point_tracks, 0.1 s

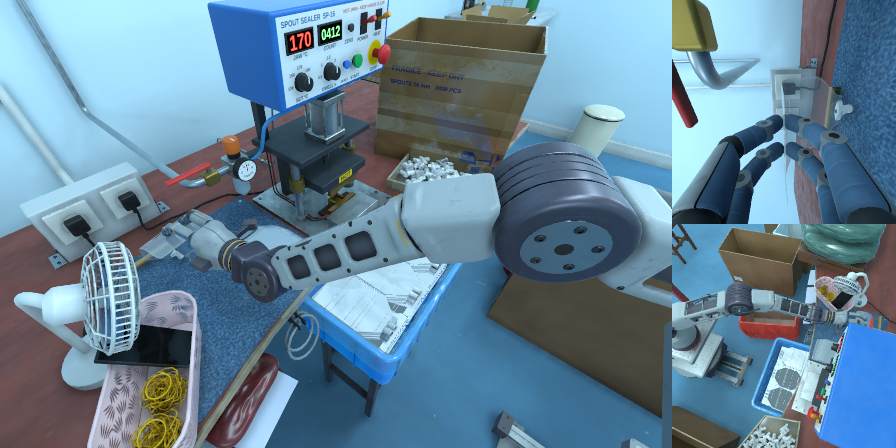R -314 14 607, -85 -26 45, 10 76 64, 0, tips 18 -8 148, 18 7 149, -18 8 149, -18 -8 149. Camera 1310, -1 -73 -69
0: (219.0, 247.8, 0.553)
1: (176.1, 226.0, 0.601)
2: (180.5, 233.5, 0.614)
3: (0.018, -0.008, 0.148)
4: (0.018, 0.007, 0.149)
5: (-0.018, 0.008, 0.149)
6: (-0.018, -0.008, 0.149)

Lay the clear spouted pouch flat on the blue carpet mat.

0: (231.3, 256.4, 0.548)
1: (190.6, 240.1, 0.607)
2: (195.4, 247.5, 0.619)
3: (0.018, 0.008, 0.140)
4: (0.018, -0.016, 0.137)
5: (-0.018, -0.016, 0.137)
6: (-0.018, 0.016, 0.137)
